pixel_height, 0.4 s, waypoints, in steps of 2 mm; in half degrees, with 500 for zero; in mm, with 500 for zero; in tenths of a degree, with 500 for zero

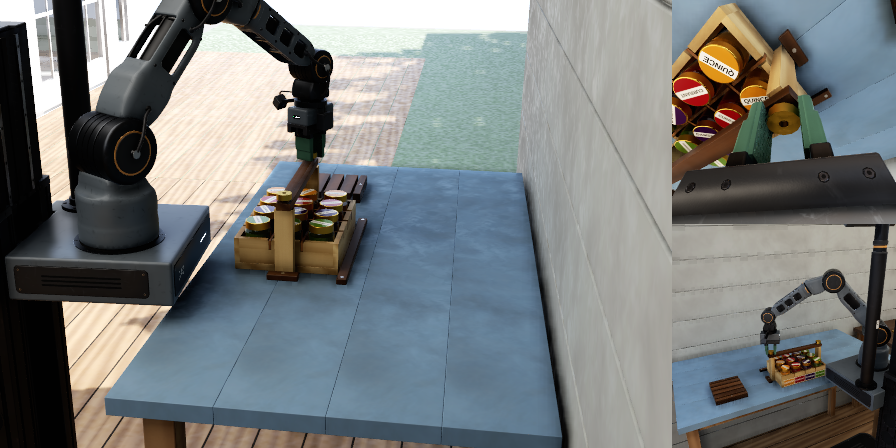R -50 527 1890, 0 100 0, 58 0 81, 29. Base. Camera 1492, 0 34 94, 100 -1 0

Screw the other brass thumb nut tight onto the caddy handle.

R310151483500606500494 B500500500
